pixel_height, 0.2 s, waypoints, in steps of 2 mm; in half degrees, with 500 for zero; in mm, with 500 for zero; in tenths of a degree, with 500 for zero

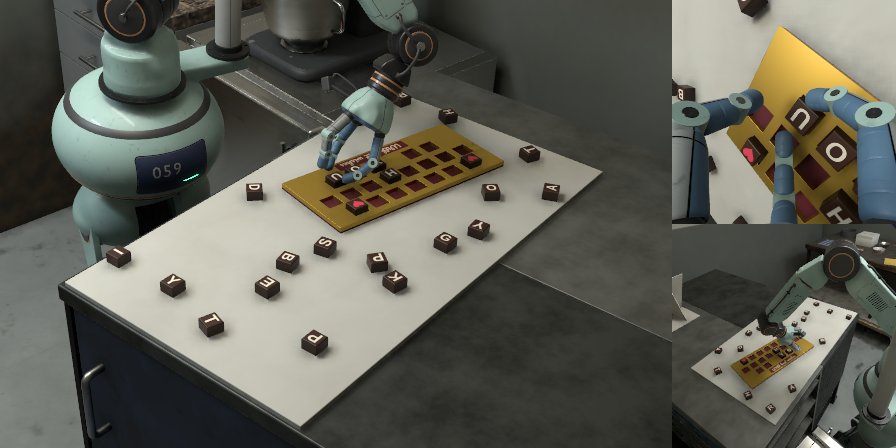R 27 986 1620, -51 77 -38, 61 64 47, 42, tips 0 -28 146, 25 15 147, -25 15 147. Base. Camera 1962, 2 56 83, 100 -3 0

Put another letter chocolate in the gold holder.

R332164493500504496516t500491500i507504500m493503500 B500500500
